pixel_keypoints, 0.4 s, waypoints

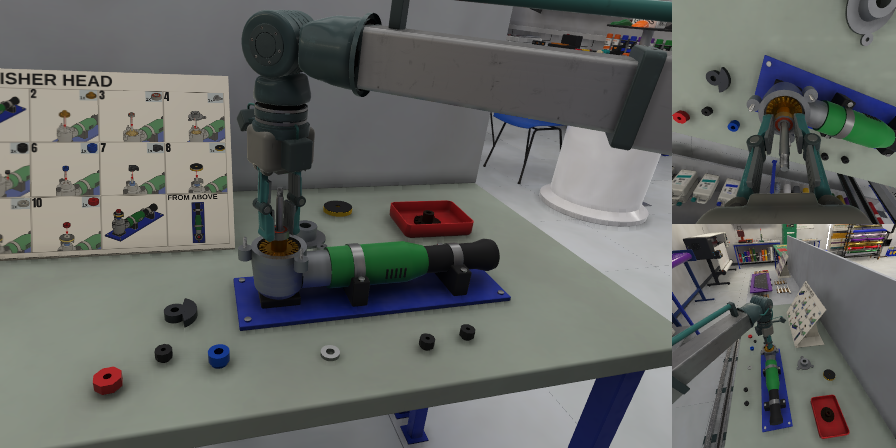R -76 1 624, -7 90 44, 79 -22 57, 25. Base. Camera 403, 7 -90 -44

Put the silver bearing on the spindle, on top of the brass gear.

R444371502424509496460495506 B500500500
